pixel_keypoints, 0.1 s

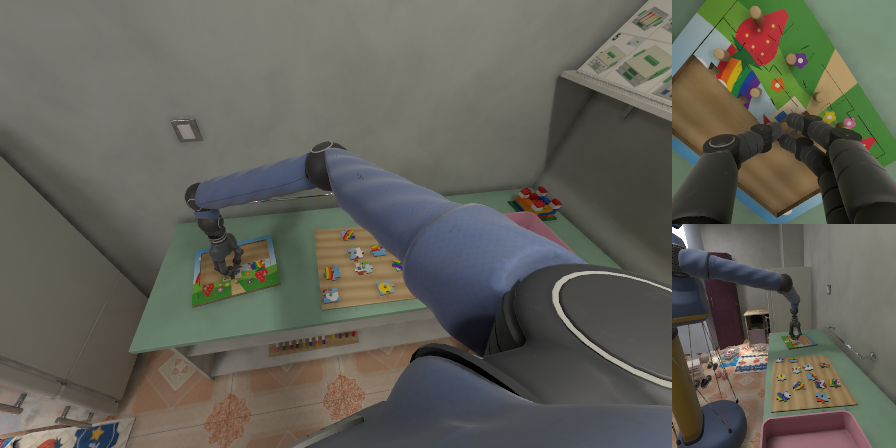R -412 175 1043, 0 70 72, -45 64 -62, 0, tips 0 -13 176, 15 12 178, -15 4 176. Base. Head -31 45. Camera 901, 0 -70 -71

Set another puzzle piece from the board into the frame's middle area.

R388536501400560504394568497t500498500i500502500m500503500 B500500500
